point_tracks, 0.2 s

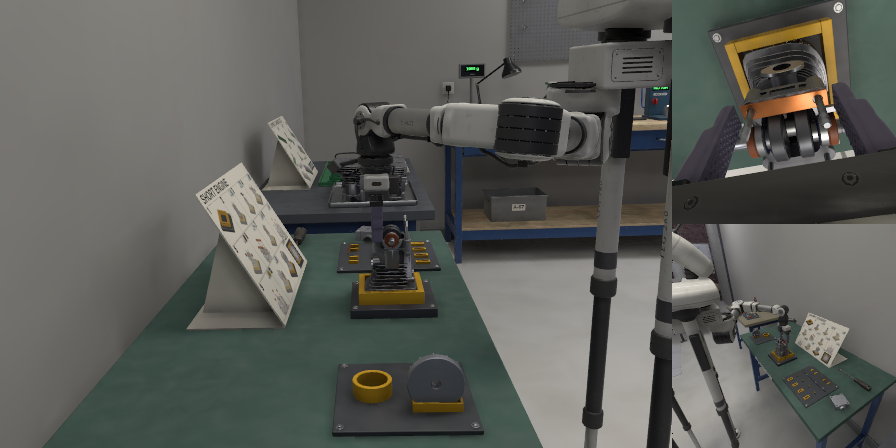R 83 14 1264, 3 97 23, 4 -24 97, 74. Base. Camera 1290, -4 -97 -23
0: (374.9, 171.3, 1.236)
1: (376.4, 235.9, 1.218)
2: (375.4, 224.4, 1.310)
base: (0.000, 0.000, 0.000)

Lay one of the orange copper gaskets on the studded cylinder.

0: (374.8, 170.9, 1.237)
1: (376.4, 236.0, 1.214)
2: (375.3, 223.8, 1.314)
